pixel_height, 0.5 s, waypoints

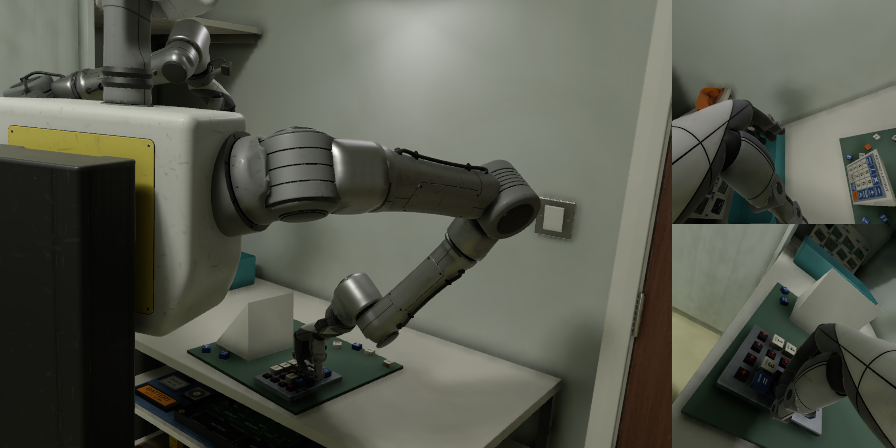R -17 583 1223, 0 100 0, -67 0 75, 0, tips 19 44 121, 20 56 121, 7 47 76, -11 43 67. L -253 128 1413, 0 100 0, -32 0 -95, 104, tips 9 10 133, 25 -112 135, 6 -113 135, -11 -113 131. Base. Camera 621, 1 20 98, 100 -7 0

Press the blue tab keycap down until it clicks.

R310373043499500500500t498492501i498509502m499500499r500500502 L219142493500500500500 B500500500
